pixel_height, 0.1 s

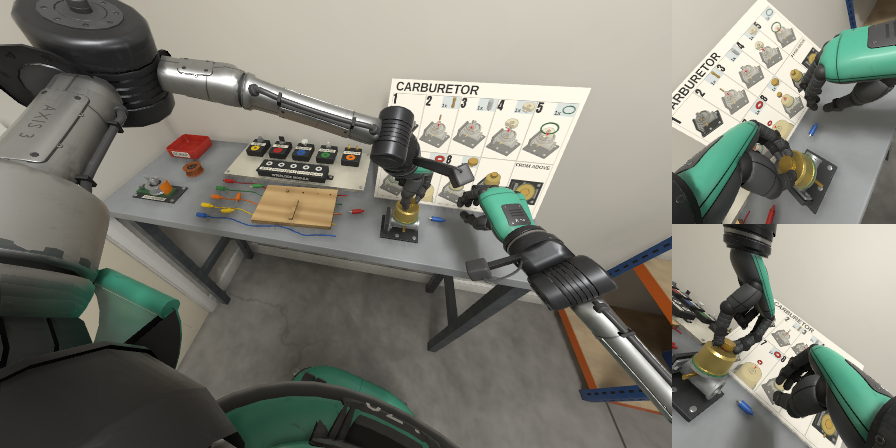R 266 360 334, -3 75 66, -5 -66 75, 8, tips 15 35 124, 21 58 125, 4 58 125, -12 59 122, -28 61 110. L 155 360 363, 1 100 2, -67 2 -74, 18, tips 16 -30 124, 24 -62 125, 6 -63 125, -10 -40 60, -21 -39 54. Base. Head 21 45. Camera 465, -3 77 64, 100 3 0

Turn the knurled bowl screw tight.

R464208106500500500501t500500500i500500500m500500500r500500500 L409199108499542500485t500484495i499508498m500510496r500499497l500499498 B500500500
